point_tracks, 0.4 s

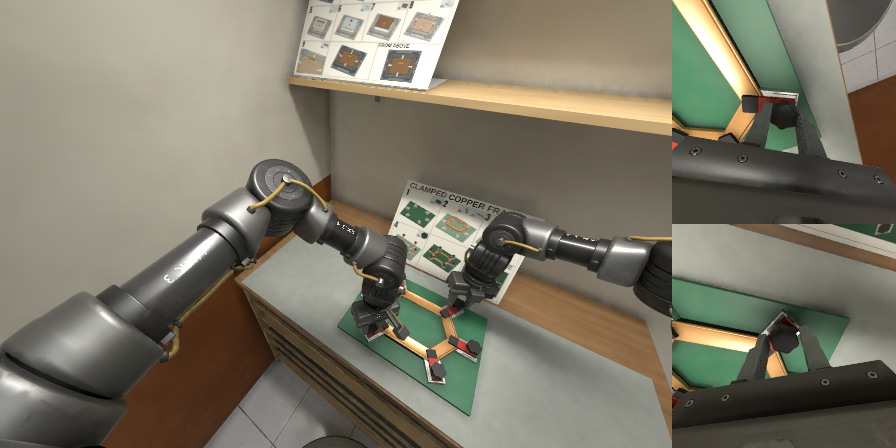R 371 239 681, 0 76 66, 99 10 -11, 40. L 98 286 625, 0 76 65, -95 20 -23, 31. Base. Camera 690, 0 -76 -65
0: (473.8, 278.4, 0.602)
1: (447.4, 300.7, 0.684)
2: (468.1, 303.4, 0.677)
10: (375.3, 303.3, 0.546)
11: (361.9, 328.9, 0.619)
12: (378.7, 323.3, 0.630)
base: (0.000, 0.000, 0.000)

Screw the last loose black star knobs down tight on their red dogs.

0: (473.9, 278.3, 0.602)
1: (447.4, 300.9, 0.683)
2: (468.3, 303.1, 0.678)
10: (375.4, 303.2, 0.546)
11: (360.3, 329.7, 0.617)
12: (380.2, 322.3, 0.632)
